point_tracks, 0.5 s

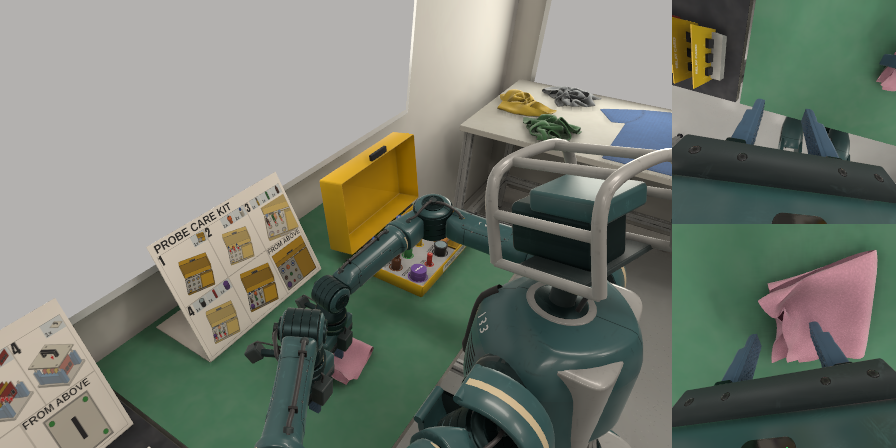R -11 310 1194, 0 82 58, 49 -50 71, 63. L -52 328 912, -1 83 56, 52 -48 71, 49. Base. Camera 1753, 0 -83 -56
0: (329.8, 324.4, 1.125)
1: (320.2, 375.9, 1.165)
2: (339.0, 350.3, 1.224)
10: (303.0, 369.0, 0.845)
11: (315.6, 402.3, 0.937)
12: (292.8, 432.0, 0.888)
base: (0.000, 0.000, 0.000)

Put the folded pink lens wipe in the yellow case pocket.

0: (328.3, 325.3, 1.126)
1: (318.6, 376.8, 1.165)
2: (337.5, 351.3, 1.224)
10: (303.2, 369.0, 0.845)
11: (315.7, 402.2, 0.937)
12: (293.0, 432.0, 0.888)
